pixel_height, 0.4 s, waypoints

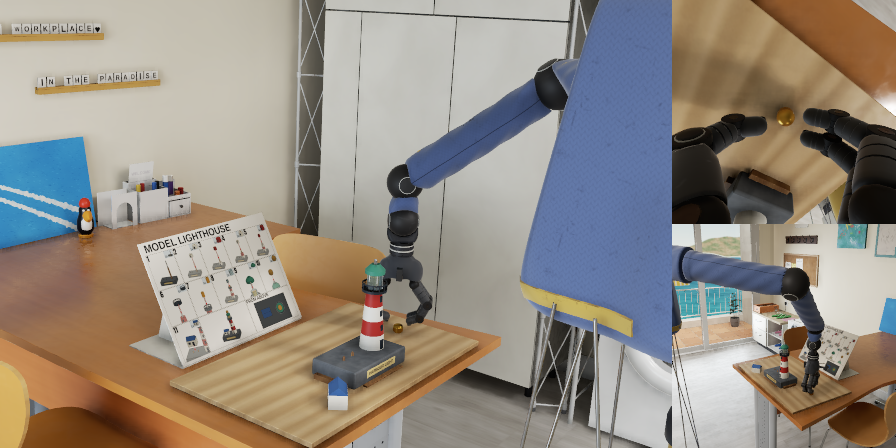R 185 788 1977, 0 100 0, 99 0 -14, 41, tips 0 -32 158, 15 31 160, -15 31 160. Base. Camera 834, 1 26 96, 100 -4 0

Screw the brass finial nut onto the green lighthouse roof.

R396330018500500500494t500501500i500498501m500497500 B500500500
